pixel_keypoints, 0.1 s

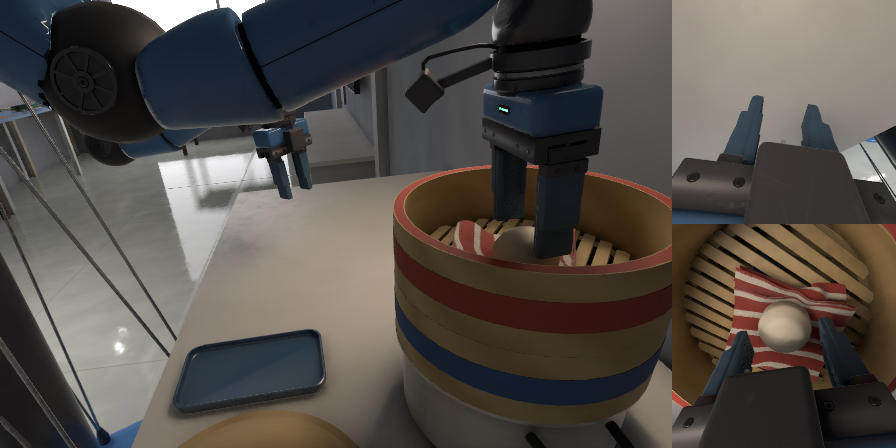R 178 -1 361, 16 89 42, 7 41 -91, 68. L -79 -71 759, 20 89 41, -69 42 -59, 41. Base. Camera 390, -9 -90 -42

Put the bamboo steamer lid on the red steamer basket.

R669225435661421446711471432 L443353500 B500500500
